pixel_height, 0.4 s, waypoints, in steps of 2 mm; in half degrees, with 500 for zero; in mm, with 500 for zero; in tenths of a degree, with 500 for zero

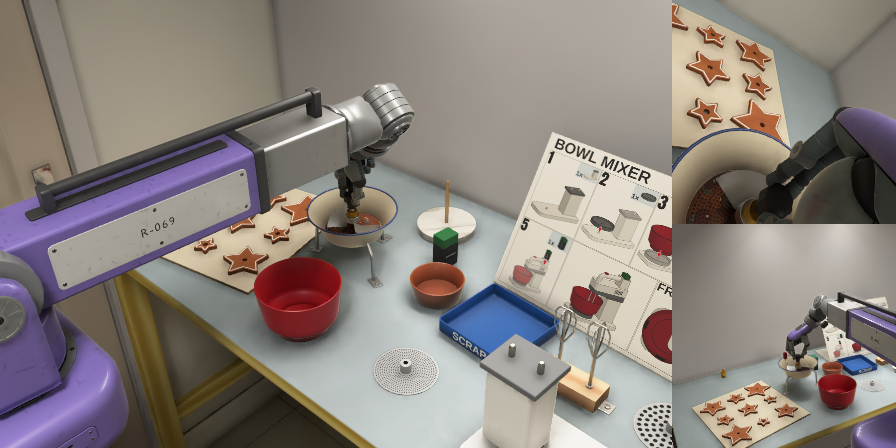R -11 688 1120, -1 100 0, -40 0 92, 18, tips 15 29 122, 23 63 123, 6 63 123, -8 29 64, -17 31 57. Base. Camera 1683, -3 56 83, 100 5 0

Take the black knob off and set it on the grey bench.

R349167518507507495486t503522492i498488497m500489496r500500499l501500501 B500500500
